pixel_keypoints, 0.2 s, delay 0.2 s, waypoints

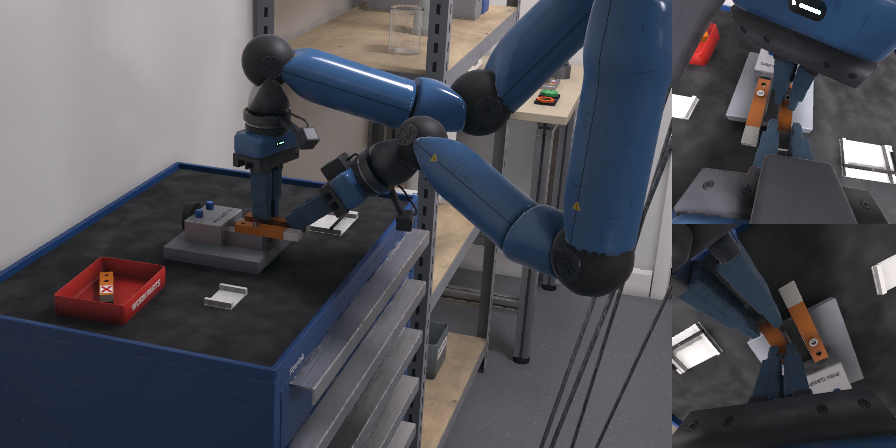R -105 -22 1652, -4 93 36, -58 27 -77, 9. L -53 -9 1639, -77 46 44, 31 -33 89, 17. Base. Camera 639, 4 -93 -35

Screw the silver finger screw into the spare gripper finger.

R432361500437476494424476506 L526431501465486496461493505 B500500500
